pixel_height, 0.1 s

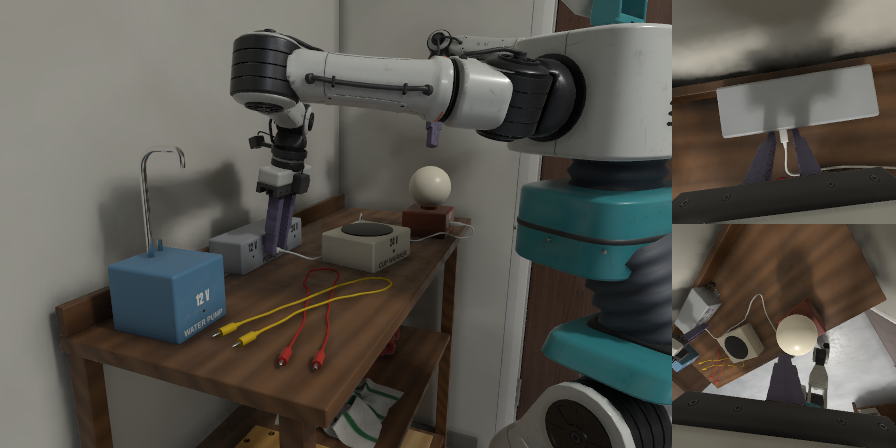R 238 82 1194, -12 91 -39, 92 25 31, 0. L -124 273 940, -17 98 8, 41 0 91, 30. Base. Camera 314, 0 24 97, 100 0 0

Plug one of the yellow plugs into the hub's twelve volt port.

R431141232500500500501 L276238053 B500500500
